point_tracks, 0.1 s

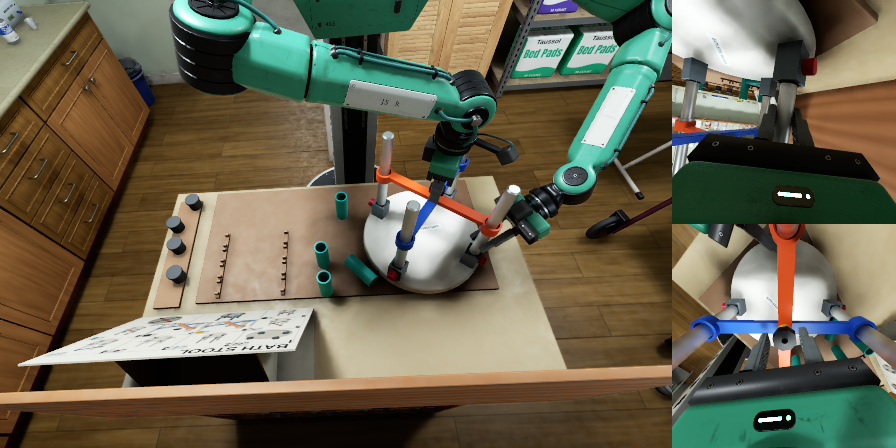R 212 -76 680, 5 55 84, -42 77 -48, 43. L 317 38 715, -78 57 27, 38 77 -52, 23. Base. Camera 766, -5 -54 -84
0: (451.5, 143.3, 0.580)
1: (441.0, 176.1, 0.695)
2: (432.7, 197.7, 0.665)
10: (531.0, 208.5, 0.682)
11: (485.6, 248.2, 0.704)
12: (473.7, 232.7, 0.726)
base: (0.000, 0.000, 0.000)

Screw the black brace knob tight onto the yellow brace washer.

0: (451.1, 143.6, 0.579)
1: (441.0, 176.8, 0.694)
2: (433.1, 197.4, 0.665)
10: (530.9, 208.5, 0.682)
11: (485.2, 247.8, 0.705)
12: (474.0, 233.2, 0.726)
